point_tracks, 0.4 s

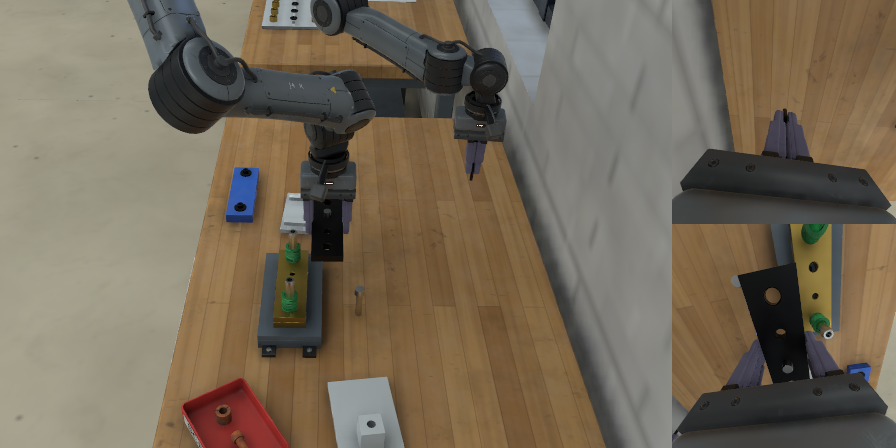R -15 0 1335, -2 79 62, -100 -2 -2, 56. L 277 -118 1491, -2 79 62, -99 -8 7, 5. Base. Camera 963, 2 -79 -62
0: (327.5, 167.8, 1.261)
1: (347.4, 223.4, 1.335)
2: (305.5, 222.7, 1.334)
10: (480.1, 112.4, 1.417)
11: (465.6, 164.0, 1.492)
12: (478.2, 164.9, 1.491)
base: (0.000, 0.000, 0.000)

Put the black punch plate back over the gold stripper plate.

0: (295.8, 175.5, 1.205)
1: (315.5, 233.0, 1.279)
2: (277.5, 232.3, 1.278)
10: (480.3, 112.4, 1.417)
11: (467.0, 164.2, 1.492)
12: (477.0, 164.8, 1.491)
